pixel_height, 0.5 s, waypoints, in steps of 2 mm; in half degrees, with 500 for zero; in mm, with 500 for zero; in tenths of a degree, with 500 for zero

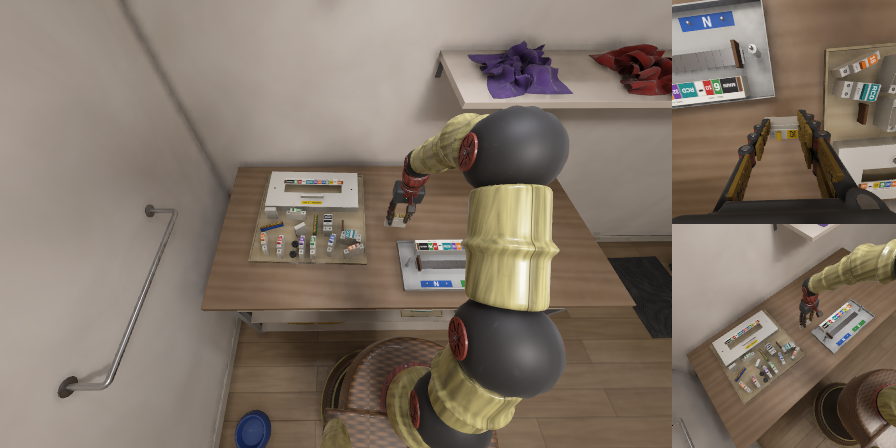R 230 795 538, -1 100 1, -100 -1 6, 44. Base. Camera 1759, 0 84 54, 100 0 0

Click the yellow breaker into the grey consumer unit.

R438232482499586500489 B500500500
